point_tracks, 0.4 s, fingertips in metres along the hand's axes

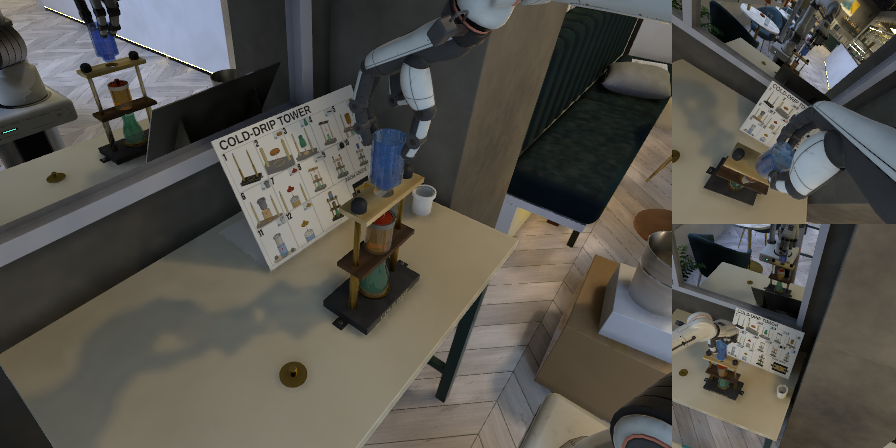R 85 -133 674, -1 77 63, -70 -46 54, 52, tips 21 30 176, 34 103 178, 9 104 178, -14 61 80, -31 60 72. Base. Camera 689, 2 -77 -64
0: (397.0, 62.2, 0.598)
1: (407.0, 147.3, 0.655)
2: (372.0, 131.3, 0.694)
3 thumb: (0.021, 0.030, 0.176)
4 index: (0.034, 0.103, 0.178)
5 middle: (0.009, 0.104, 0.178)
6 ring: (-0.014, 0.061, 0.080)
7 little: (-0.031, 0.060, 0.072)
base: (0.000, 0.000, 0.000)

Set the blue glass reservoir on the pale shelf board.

0: (395.6, 66.3, 0.603)
1: (402.1, 148.8, 0.663)
2: (374.4, 136.0, 0.694)
3 thumb: (0.022, 0.040, 0.175)
4 index: (0.033, 0.100, 0.177)
5 middle: (0.008, 0.099, 0.177)
